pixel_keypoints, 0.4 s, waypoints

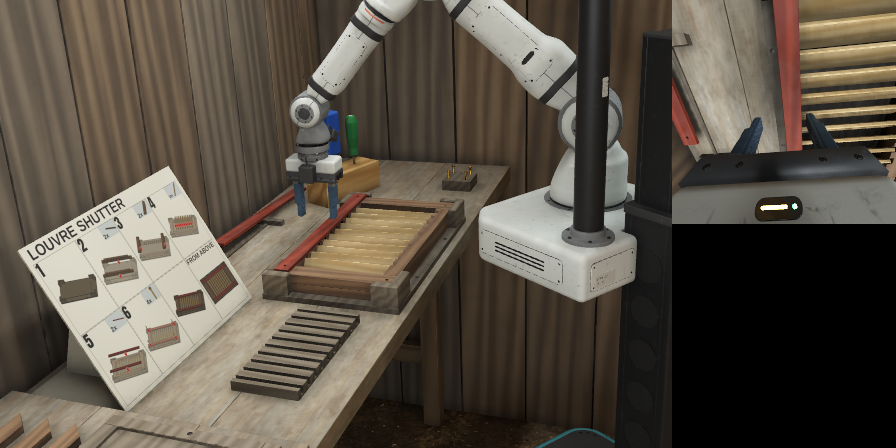R -39 -27 1937, 7 93 36, 92 8 -37, 63. Base. Camera 769, -7 -93 -36

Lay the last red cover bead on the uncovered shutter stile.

R413394542397468543443474538 B500500500
